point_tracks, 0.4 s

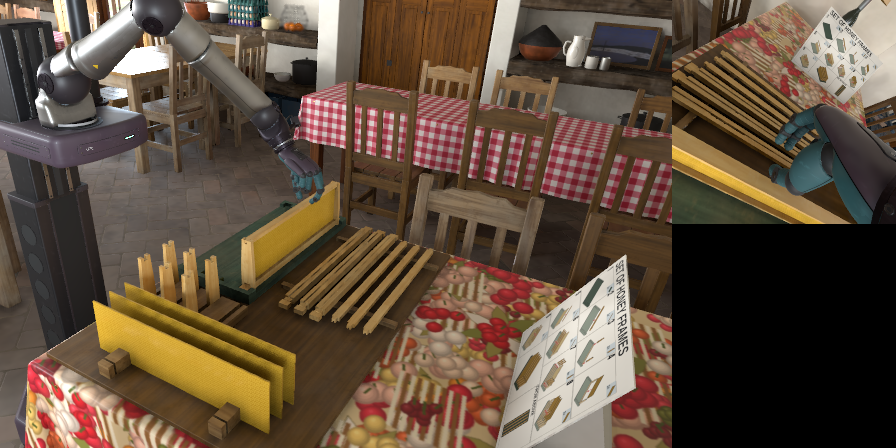R -78 -73 1372, -2 90 44, 88 23 -41, 27, tips 15 26 124, 23 68 125, 6 68 125, -10 41 61, -22 40 55. Base. Camera 1526, 5 -89 -45
0: (305.6, 152.1, 1.319)
1: (298.0, 193.6, 1.382)
2: (313.2, 197.2, 1.362)
3: (0.015, 0.026, 0.124)
4: (0.023, 0.068, 0.125)
5: (0.006, 0.068, 0.125)
6: (-0.010, 0.041, 0.061)
7: (-0.022, 0.040, 0.055)
base: (0.000, 0.000, 0.000)

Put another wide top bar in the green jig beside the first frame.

0: (341.7, 174.3, 1.306)
1: (331.4, 214.8, 1.370)
2: (348.0, 219.3, 1.350)
3: (0.015, 0.025, 0.125)
4: (0.023, 0.069, 0.126)
5: (0.006, 0.069, 0.125)
6: (-0.010, 0.041, 0.065)
7: (-0.021, 0.039, 0.059)
